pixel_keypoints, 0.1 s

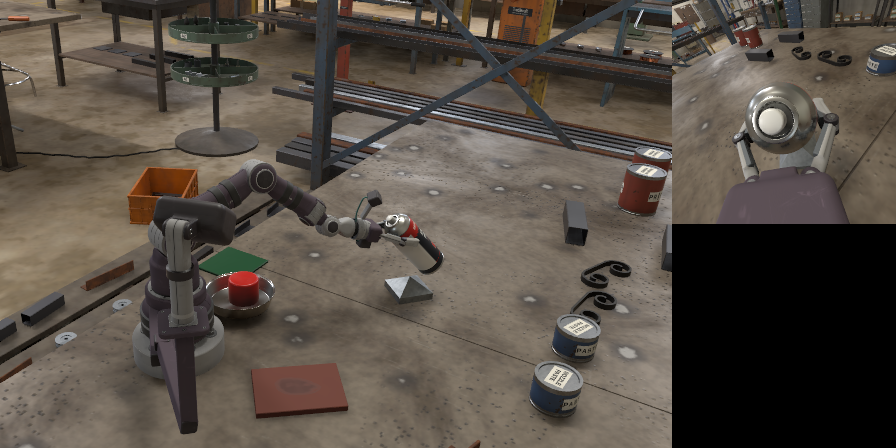R 149 22 1452, 87 10 47, 39 43 -81, 65. Camera 813, 5 -89 -44

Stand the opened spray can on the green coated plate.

R520519506559514503575537509
